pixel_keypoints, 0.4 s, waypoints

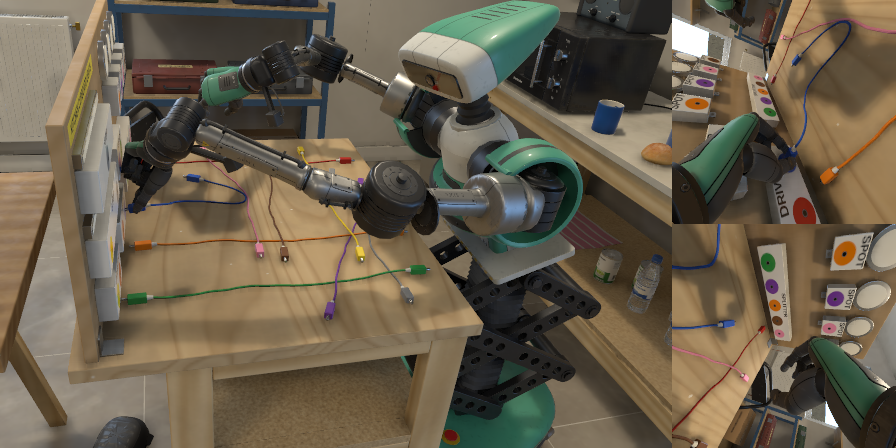R -252 -238 1245, -27 21 94, -95 8 -29, 18, tips 15 24 124, 15 69 125, 6 44 74, -10 40 66, -21 39 60. L -343 -38 1013, -53 79 31, 25 49 -83, 0, tips 18 -36 124, 16 -57 126, 6 -45 63, -10 -43 56, -21 -42 49. Base. Camera 569, 9 -86 -50

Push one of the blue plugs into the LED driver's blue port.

R384298500387333499372334501t500500500i500500500m500500500r500500500l500500499 L327385497300477497300469497t502467484i507533482m500500500r500500500l499500502
